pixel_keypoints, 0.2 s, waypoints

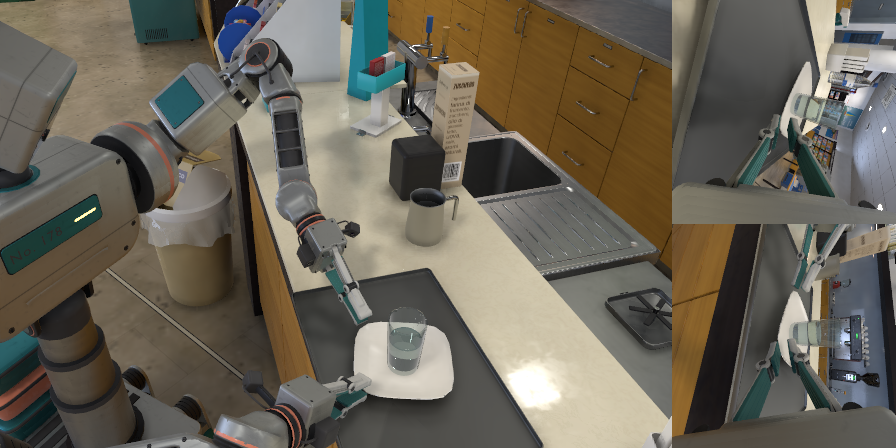R 35 265 907, 56 -4 82, 26 -94 -23, 15. L 45 163 1049, 47 81 -35, 22 -49 -84, 15. Camera 785, 1 -81 -59

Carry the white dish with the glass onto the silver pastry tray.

R461781454503766462513721457 L485520502517589495510606510
